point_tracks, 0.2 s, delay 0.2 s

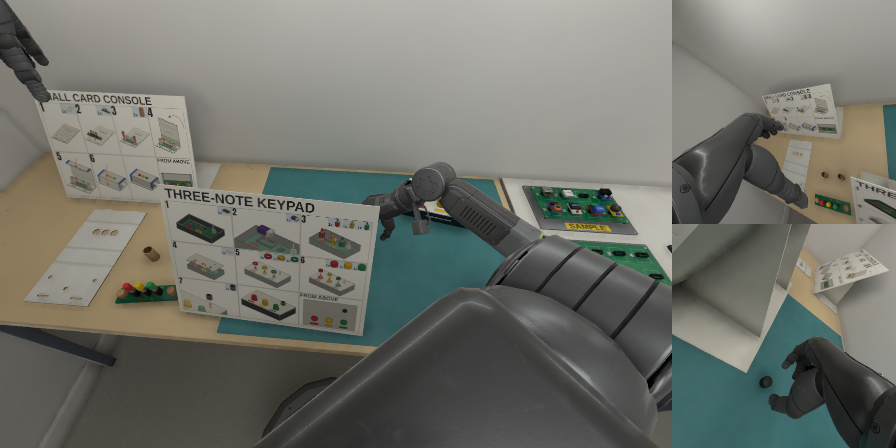R 91 27 721, 0 60 80, -98 -15 12, 28, tips 15 17 124, 15 76 125, 6 43 74, -10 40 66, -21 39 59. L -400 -201 376, -1 61 80, 57 65 -49, 96, tips 15 12 123, 21 -106 124, 4 -106 125, -13 -107 122, -28 -104 102. Base. Head -35 52. Camera 644, 0 -61 -79
0: (375.6, 203.0, 0.625)
1: (379.7, 235.2, 0.718)
2: (361.2, 232.3, 0.724)
3: (0.015, 0.017, 0.124)
4: (0.015, 0.076, 0.125)
5: (0.006, 0.043, 0.074)
6: (-0.010, 0.040, 0.066)
7: (-0.021, 0.039, 0.059)
10: (-66.0, -51.9, 0.280)
11: (37.6, 90.7, 0.347)
12: (33.2, 56.7, 0.404)
13: (0.015, 0.012, 0.123)
14: (0.021, -0.106, 0.124)
15: (0.004, -0.106, 0.125)
16: (-0.013, -0.107, 0.122)
17: (-0.028, -0.104, 0.102)
base: (0.000, 0.000, 0.000)
head: (-0.612, 0.912)

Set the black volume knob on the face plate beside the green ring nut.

0: (374.2, 206.5, 0.633)
1: (378.3, 237.6, 0.727)
2: (360.1, 235.2, 0.732)
6: (-0.010, 0.040, 0.065)
10: (-66.0, -52.1, 0.280)
11: (37.8, 90.7, 0.347)
12: (33.3, 56.5, 0.404)
base: (0.000, 0.000, 0.001)
